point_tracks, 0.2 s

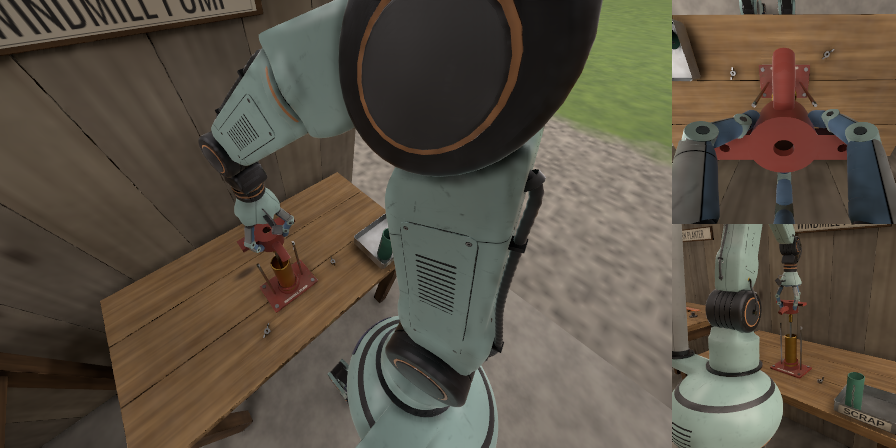R -172 26 572, 0 60 80, -99 13 -10, 62, tips 0 -39 146, 33 20 147, -35 21 147. Base. Camera 796, 0 -61 -79
0: (254.2, 201.3, 0.477)
1: (283.9, 231.2, 0.576)
2: (251.1, 235.6, 0.568)
3: (0.000, -0.039, 0.146)
4: (0.033, 0.020, 0.147)
5: (-0.035, 0.021, 0.147)
base: (0.000, 0.000, 0.000)

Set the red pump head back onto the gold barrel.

0: (255.1, 204.2, 0.482)
1: (281.5, 233.7, 0.581)
2: (254.8, 237.3, 0.574)
3: (0.000, -0.011, 0.137)
4: (-0.001, 0.000, 0.130)
5: (0.000, 0.000, 0.130)
